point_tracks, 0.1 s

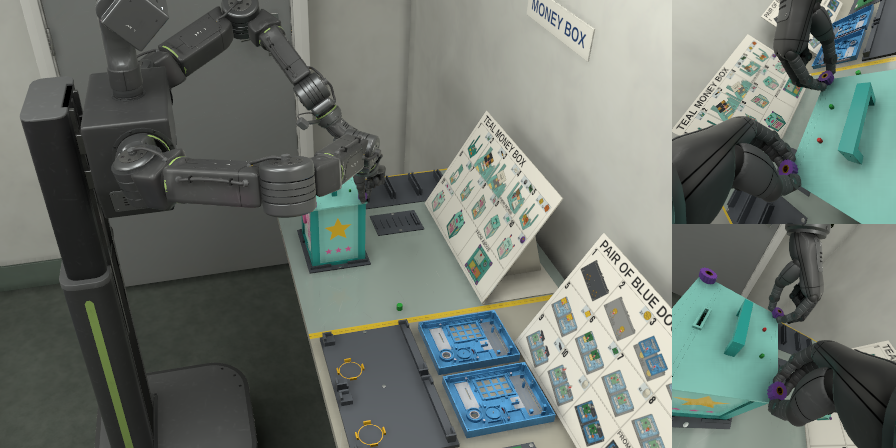R 64 -65 1658, 2 83 56, 25 -55 80, 12, tips 12 27 104, 20 54 105, 5 50 105, -8 34 54, -18 33 48. L 29 -144 1769, 0 81 59, -93 -21 29, 13, tips 14 -27 104, 20 -52 105, 5 -54 106, -8 -34 53, -18 -33 48. Base. Camera 1092, -2 -82 -58
0: (362.7, 148.3, 1.591)
1: (361.2, 198.3, 1.645)
2: (364.2, 191.1, 1.671)
3: (0.012, 0.027, 0.104)
4: (0.020, 0.054, 0.105)
5: (0.005, 0.050, 0.105)
6: (-0.008, 0.034, 0.054)
7: (-0.018, 0.033, 0.048)
10: (347.3, 120.7, 1.699)
11: (340.7, 163.2, 1.774)
12: (353.3, 165.6, 1.764)
13: (0.014, -0.027, 0.104)
14: (0.020, -0.052, 0.105)
15: (0.005, -0.054, 0.106)
16: (-0.008, -0.034, 0.053)
17: (-0.018, -0.033, 0.048)
base: (0.000, 0.000, 0.000)

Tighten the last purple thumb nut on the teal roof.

0: (362.5, 148.5, 1.589)
1: (359.3, 196.2, 1.652)
2: (365.1, 192.5, 1.664)
3: (0.014, 0.043, 0.099)
4: (0.019, 0.047, 0.104)
5: (0.005, 0.043, 0.103)
6: (-0.008, 0.034, 0.052)
7: (-0.018, 0.033, 0.046)
10: (347.5, 120.3, 1.699)
11: (345.0, 162.5, 1.775)
12: (350.5, 165.6, 1.763)
13: (0.014, -0.042, 0.099)
14: (0.019, -0.045, 0.103)
15: (0.005, -0.044, 0.102)
16: (-0.008, -0.034, 0.052)
17: (-0.018, -0.033, 0.046)
